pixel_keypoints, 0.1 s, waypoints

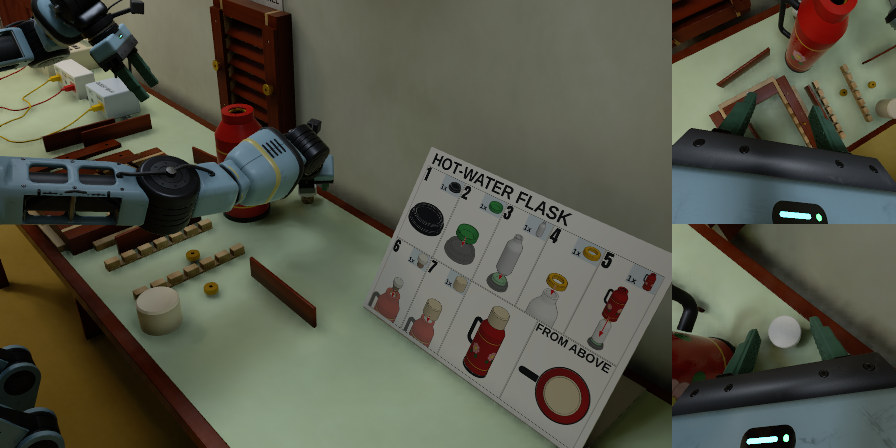R -64 -84 1407, -3 27 96, 100 -3 4, 66. L -384 -277 1301, 51 72 47, 1 54 -84, 70. Base. Camera 740, 0 -84 -54

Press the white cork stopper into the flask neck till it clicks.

R469412500451442500490441500 L271220500306309498317283502 B500500500
